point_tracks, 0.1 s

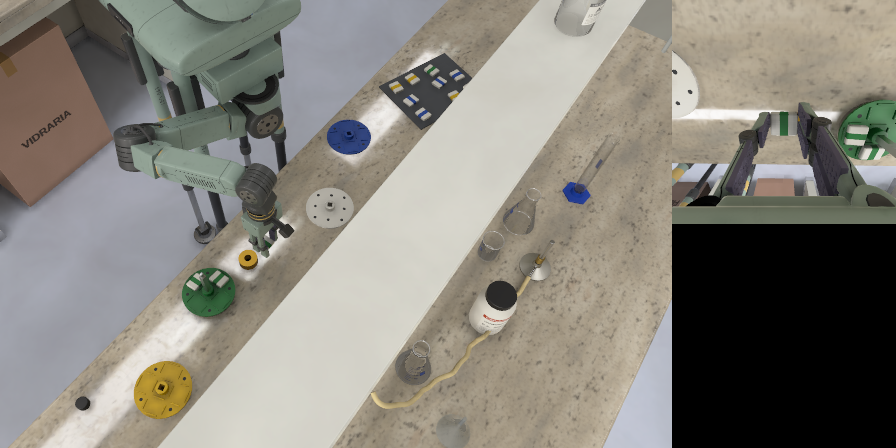R -169 44 1412, -1 51 86, -59 69 -42, 35. Base. Camera 2219, 2 -52 -86
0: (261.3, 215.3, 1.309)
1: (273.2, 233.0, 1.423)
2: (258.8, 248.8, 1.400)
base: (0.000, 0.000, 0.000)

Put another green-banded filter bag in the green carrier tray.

0: (244.3, 232.8, 1.284)
1: (256.9, 250.0, 1.398)
2: (242.6, 265.7, 1.375)
